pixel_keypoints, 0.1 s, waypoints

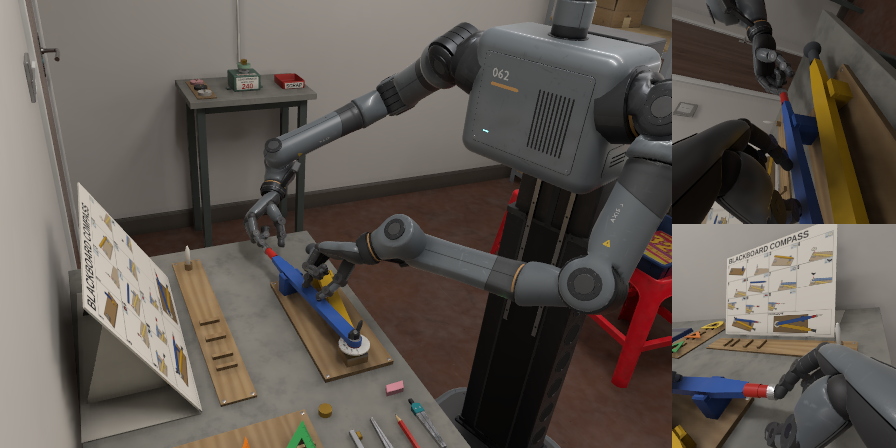R -153 47 1395, 37 90 -23, -85 22 -48, 14, tips 17 25 123, 25 68 125, 6 43 74, -13 40 67. L -44 133 1209, -57 82 8, 67 52 -54, 17, tips 16 -25 123, 26 -74 126, 6 -43 75, -13 -40 66. Camera 791, 6 -87 -49

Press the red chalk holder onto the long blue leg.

R420465494445529496429535493t500500500i500503500m500501499r500500499 L511530500485610499471591502t502503501i500501500m500500500r500500500
